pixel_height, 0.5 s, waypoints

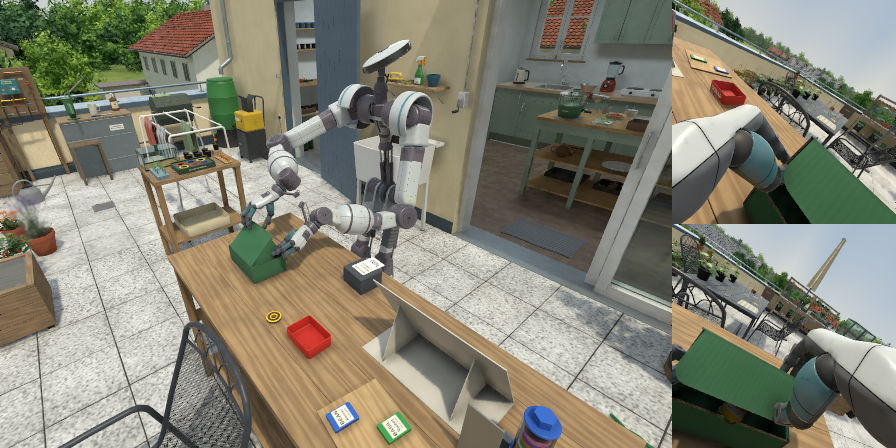R -367 768 1368, -27 95 -16, -81 -32 -49, 54, tips 17 23 152, 30 96 155, 6 98 154. L -269 821 1230, -86 50 -12, -13 3 99, 0, tips 21 -42 153, 26 -65 155, 9 -56 79. Base. Camera 934, -1 49 87, 100 2 0

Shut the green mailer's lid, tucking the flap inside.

R255224170506497492511t505492502i500505500m500503501 L276252107503500497501t500501500i500499500m500500500 B500500500
